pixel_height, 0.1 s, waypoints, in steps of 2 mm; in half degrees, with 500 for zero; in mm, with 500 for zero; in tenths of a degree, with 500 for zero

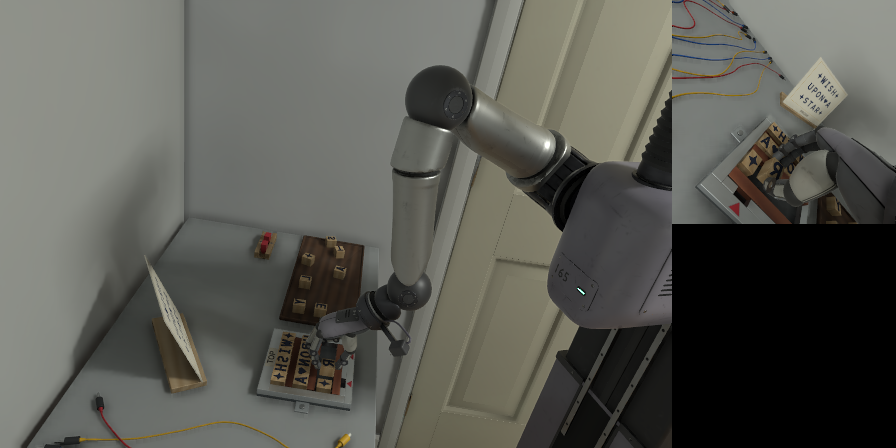R 76 643 681, -5 100 0, -99 -5 11, 21, tips 11 22 104, 20 55 106, 5 55 105, -8 36 47. Base. Camera 1495, 7 48 88, 99 -14 0

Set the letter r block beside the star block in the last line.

R325369417500500500485t502509498i500497500m500497499r500500500 B500500500
